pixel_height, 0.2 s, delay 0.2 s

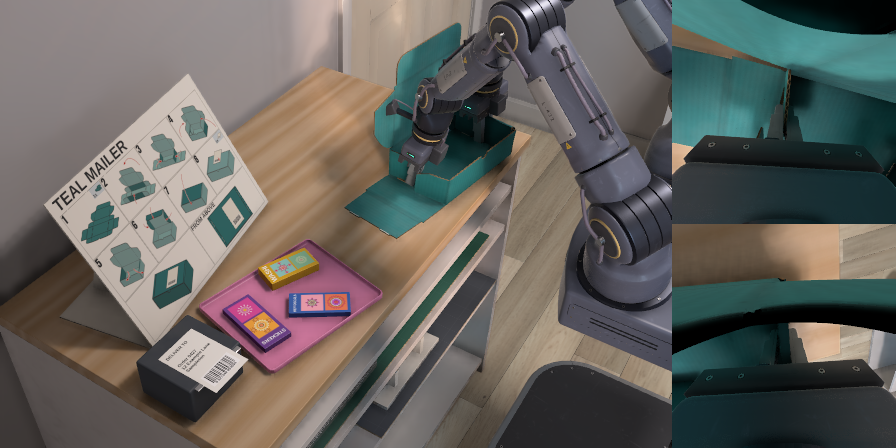R 316 1013 1490, 8 99 8, 68 -11 73, 14. L 155 1023 1346, -16 98 15, 56 -3 83, 2. Base. Camera 1040, 0 65 76, 100 0 0

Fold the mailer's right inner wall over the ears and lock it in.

R480133027502500499495 L412184002497501501498 B500500500
